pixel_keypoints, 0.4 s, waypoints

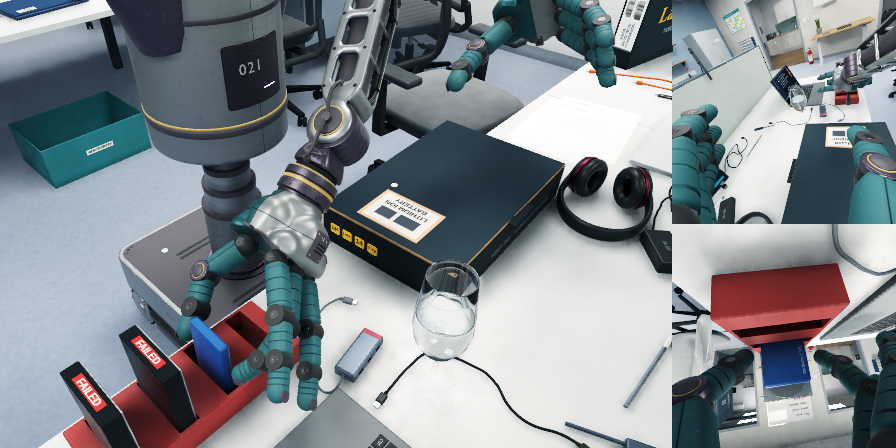R -164 167 727, -48 86 -14, 74 32 -60, 98, tips 0 -65 232, 37 147 220, 0 62 235, -37 151 217. L 319 -260 867, -29 78 -55, -87 2 49, 202, tips 0 120 232, 37 -117 234, 0 -117 234, -37 -117 234. Camera 1399, 0 -77 -64

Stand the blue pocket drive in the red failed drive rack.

R426563502358646504411705501t500499499i500516487m500502500r500513490 L695205500624282500763248500
